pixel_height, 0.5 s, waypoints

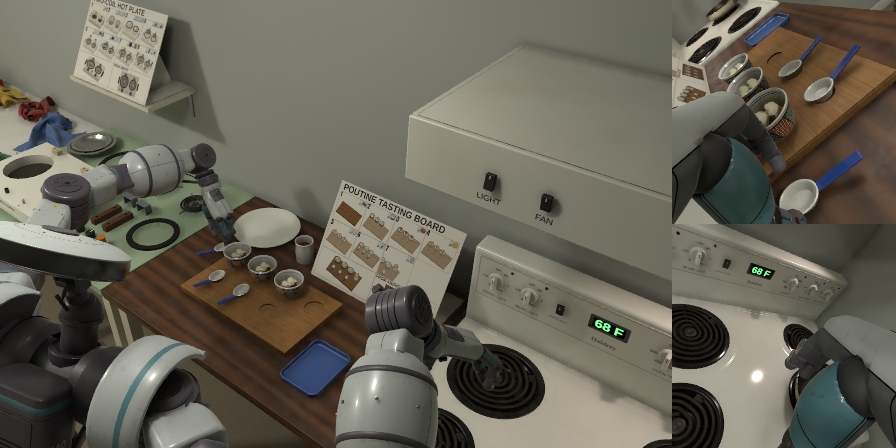R 200 921 783, 0 100 -1, 97 0 25, 119, tips 21 -14 152, 30 130 154, 6 130 155. L -371 1193 1607, 0 100 0, -64 0 76, 28, tips 21 -24 153, 22 -92 154, 8 -54 93. Camera 1248, 0 58 81, 100 1 0

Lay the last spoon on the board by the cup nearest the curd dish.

R448382327t500500500 L222243026500502500502t500502500i499499500m500500500
